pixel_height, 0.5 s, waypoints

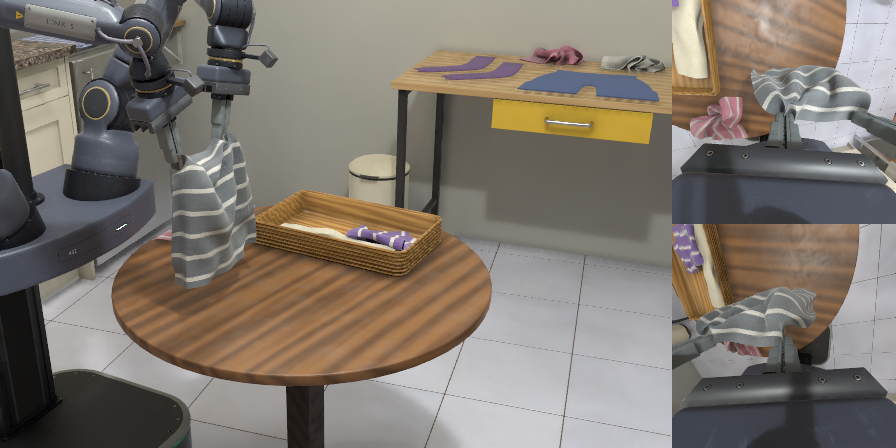R -278 440 1346, 11 97 22, -44 24 -86, 2. L -215 439 1469, -11 97 -22, -44 -25 -86, 2. Camera 731, 0 39 92, 100 0 0

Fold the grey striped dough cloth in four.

R172153291500500500498 L218132291500500500498
